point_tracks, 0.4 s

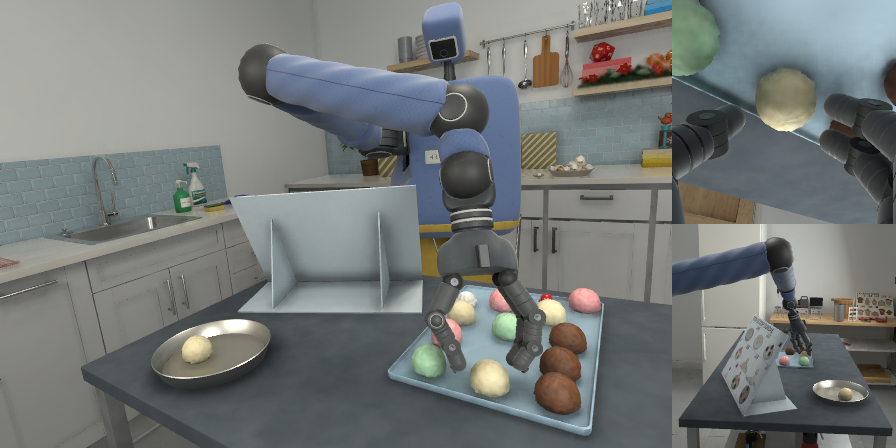R 213 185 565, 6 99 -16, 99 -8 -9, 59, tips 0 -42 177, 15 40 178, -15 40 178. Camera 371, -9 -97 -20
0: (476.2, 268.8, 0.584)
1: (457.7, 355.4, 0.569)
2: (515.1, 352.8, 0.561)
3: (0.000, -0.042, 0.177)
4: (0.015, 0.040, 0.178)
5: (-0.015, 0.040, 0.178)

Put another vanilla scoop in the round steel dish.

0: (475.8, 278.8, 0.588)
1: (457.3, 365.2, 0.573)
2: (514.5, 362.7, 0.565)
3: (0.000, -0.041, 0.177)
